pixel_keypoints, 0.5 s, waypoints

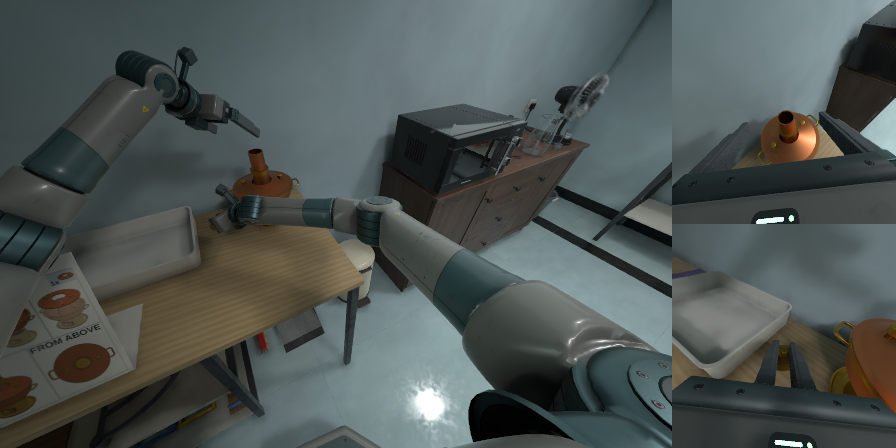R -417 -17 798, -74 8 67, 52 -56 64, 18. L -298 -275 672, 16 -4 99, 98 14 -16, 128. Base. Camera 616, 0 -76 -66

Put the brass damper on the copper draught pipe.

R408427397388442416394437403 L317239211394295263338291273 B500500500
